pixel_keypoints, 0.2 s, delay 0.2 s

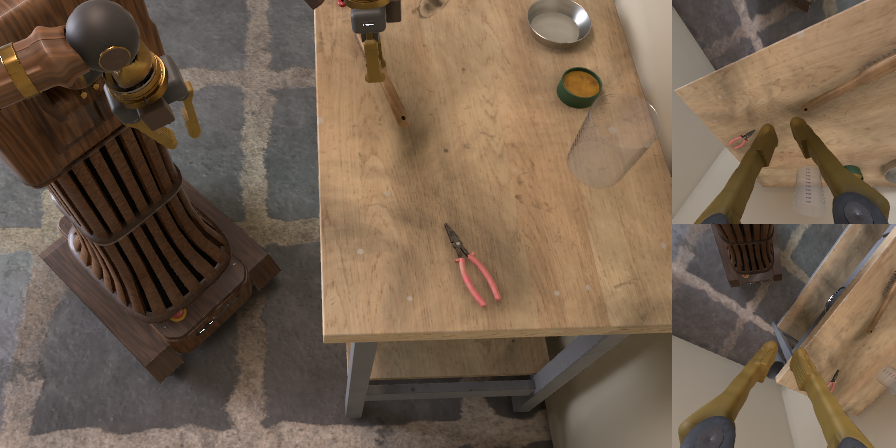R -210 -124 860, 15 33 93, 90 -44 1, 18. L 61 -244 1001, 13 64 76, 7 -77 64, 18. Camera 954, 1 -47 -88

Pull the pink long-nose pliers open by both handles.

R329359524363407527388399516 L544201516553304500565315495
